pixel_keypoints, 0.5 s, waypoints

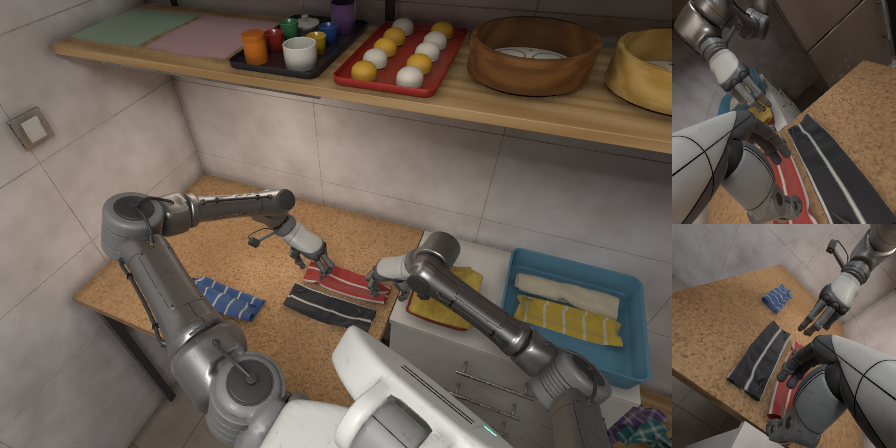R 137 182 1068, 10 66 75, -91 -24 34, 49, tips 13 18 134, 26 83 136, 7 83 135, -11 43 71. L -66 126 1143, 10 65 75, -91 -24 34, 50, tips 13 -18 134, 26 -83 135, 7 -83 135, -11 -44 71. Base. Camera 1806, -5 -72 -69

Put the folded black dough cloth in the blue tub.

R526583542536630536515619532t500500500i500499500r500500500 L446545543442582534465593531t500500500i500500500m500500500r500500500 B500500500
